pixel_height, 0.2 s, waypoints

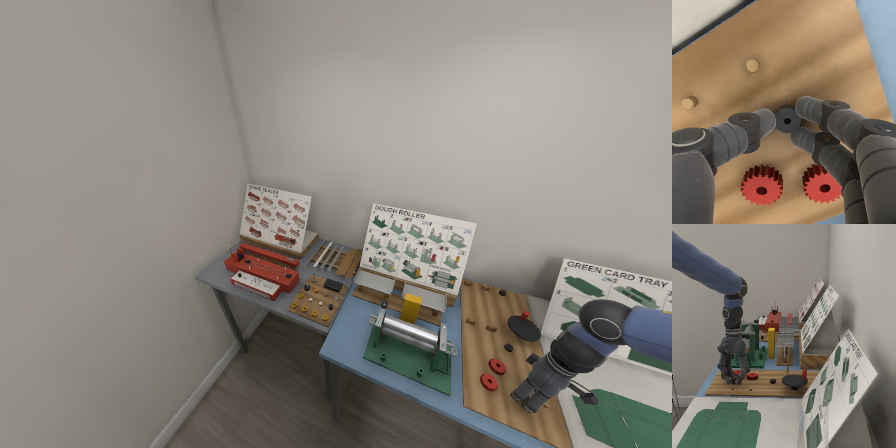R 563 798 272, -1 100 0, -83 0 -56, 15, tips 0 -19 176, 15 19 178, -15 17 178. Base. Camera 829, 0 56 83, 100 1 0

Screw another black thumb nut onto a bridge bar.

R525393031500500500485t500508497i500493498m500495499 B500500500
